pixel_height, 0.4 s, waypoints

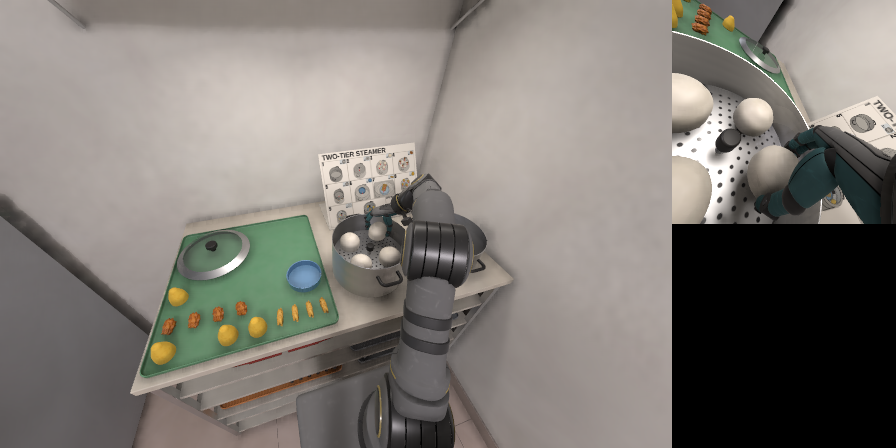R 140 502 558, 0 100 0, -85 0 53, 53, tips 13 6 104, 17 72 105, 4 71 105. Base. Camera 618, 0 65 76, 100 0 0

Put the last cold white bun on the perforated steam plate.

R376235092500500500485t499503500i501498500m500499501 B500500500
